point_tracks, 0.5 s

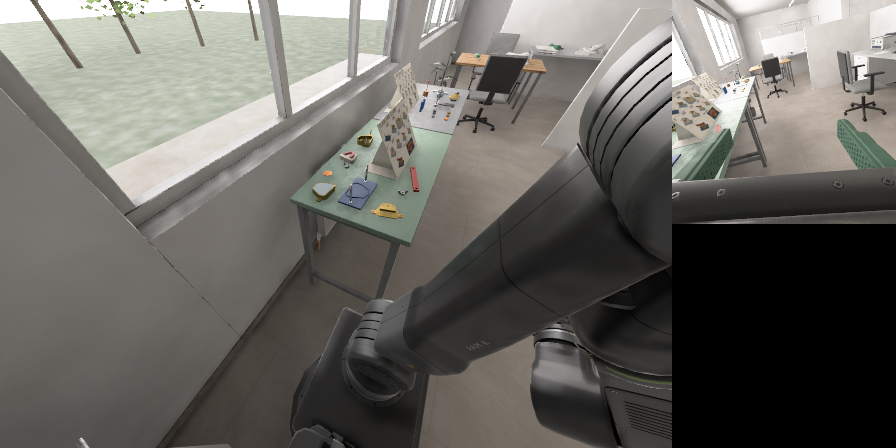R 435 117 443, 55 -56 62, 82 49 -29, 110. Base. Camera 1563, 0 -69 -73
0: (560.9, 335.3, 0.369)
1: (521.3, 264.3, 0.462)
2: (594.4, 301.7, 0.425)
base: (0.000, 0.000, 0.000)

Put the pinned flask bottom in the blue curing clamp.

0: (560.9, 335.2, 0.369)
1: (521.2, 264.3, 0.462)
2: (594.3, 301.7, 0.425)
base: (0.046, -0.066, 0.108)
